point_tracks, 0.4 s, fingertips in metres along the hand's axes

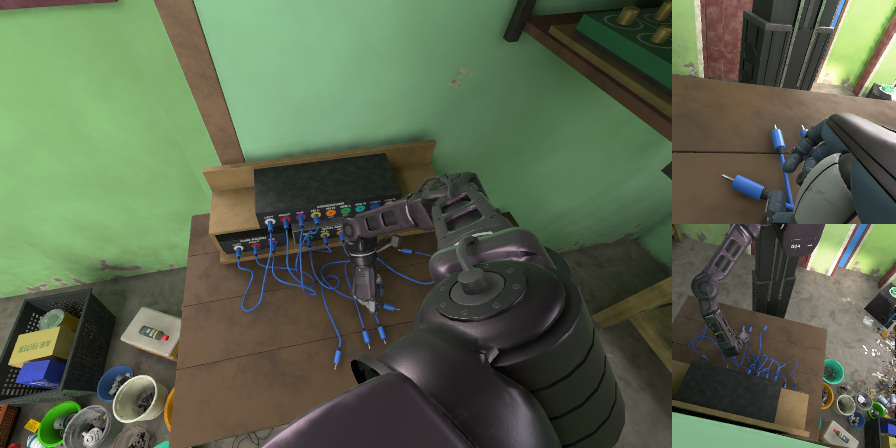R 109 192 746, 42 63 65, -29 77 -56, 10, tips 15 24 90, 14 56 91, 5 36 63, -8 34 56, -18 32 50. Base. Head -41 54. Camera 744, 0 -59 -81
0: (361.4, 275.2, 0.668)
1: (380.2, 295.0, 0.755)
2: (377.6, 306.0, 0.738)
3 thumb: (0.015, 0.024, 0.090)
4 index: (0.014, 0.056, 0.091)
5 middle: (0.005, 0.036, 0.063)
6 ring: (-0.008, 0.034, 0.056)
7 little: (-0.018, 0.032, 0.050)
base: (0.000, 0.000, 0.000)
head: (-0.711, 0.940)

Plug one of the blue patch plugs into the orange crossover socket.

0: (370.6, 282.2, 0.682)
1: (386.7, 300.5, 0.770)
2: (384.5, 311.5, 0.753)
4 index: (0.015, 0.056, 0.091)
5 middle: (0.005, 0.037, 0.063)
6 ring: (-0.008, 0.034, 0.055)
7 little: (-0.017, 0.032, 0.050)
head: (-0.710, 0.940)
